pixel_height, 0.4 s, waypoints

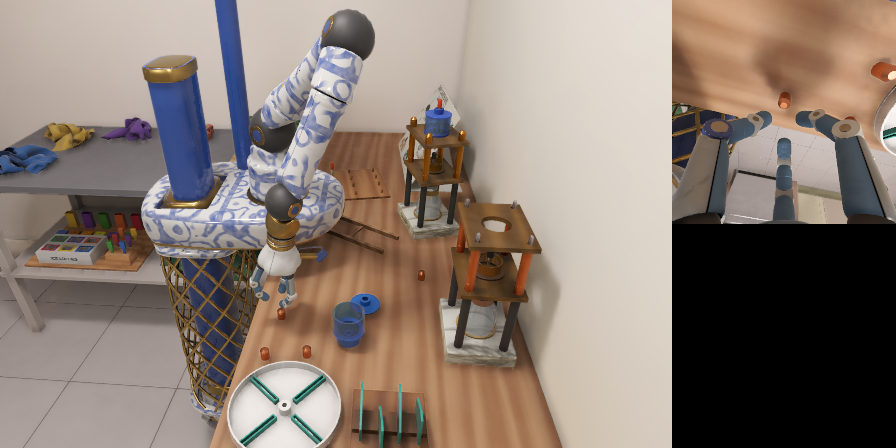R -139 689 800, -13 99 5, -35 0 -94, 32, tips 0 -24 147, 21 12 147, -21 12 146. Base. Camera 762, -1 53 85, 100 1 0

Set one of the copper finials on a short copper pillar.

R280310021500499500501t500500500i500500500m500500500 B500500500
